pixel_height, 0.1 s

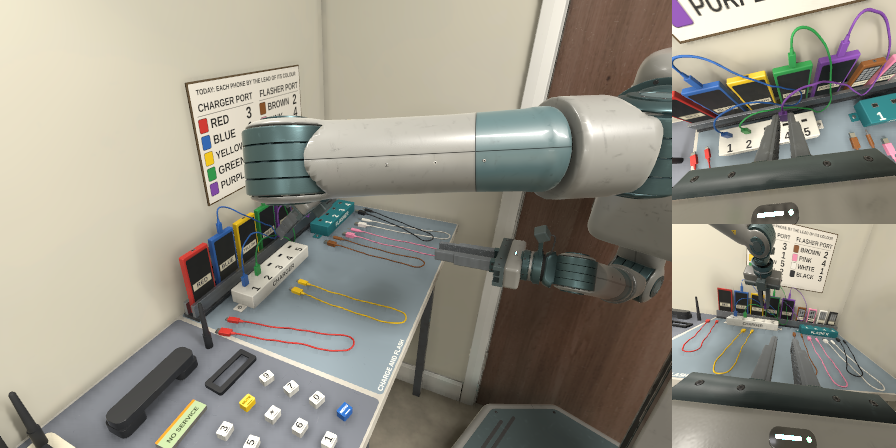R 238 457 735, -86 10 50, 50 -1 87, 26. L -137 450 839, -56 76 33, 51 1 86, 15. Base. Camera 569, -1 46 89, 100 1 0

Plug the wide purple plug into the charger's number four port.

R442250113 L282240083507492512486 B500500500
